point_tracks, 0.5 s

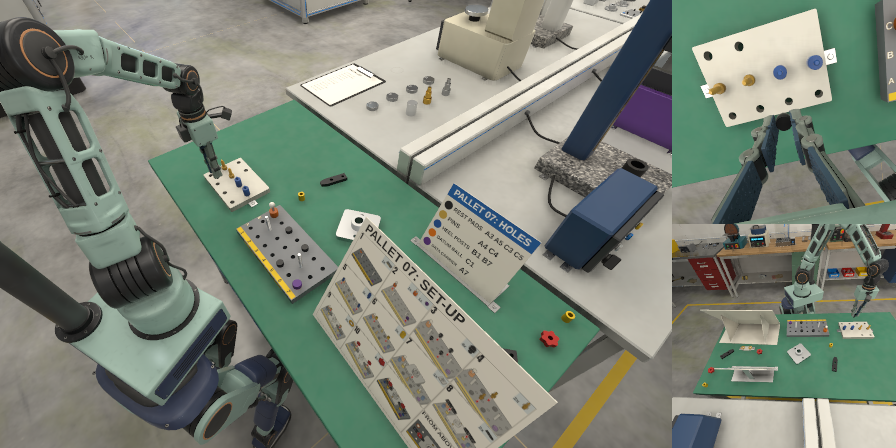R -362 -164 1029, 1 63 78, 62 61 -50, 19. Base. Camera 1655, -2 -64 -77
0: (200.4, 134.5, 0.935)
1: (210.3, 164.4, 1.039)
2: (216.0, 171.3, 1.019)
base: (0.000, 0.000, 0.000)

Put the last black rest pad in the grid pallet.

0: (219.5, 156.7, 0.866)
1: (229.7, 188.6, 0.964)
2: (233.0, 192.7, 0.954)
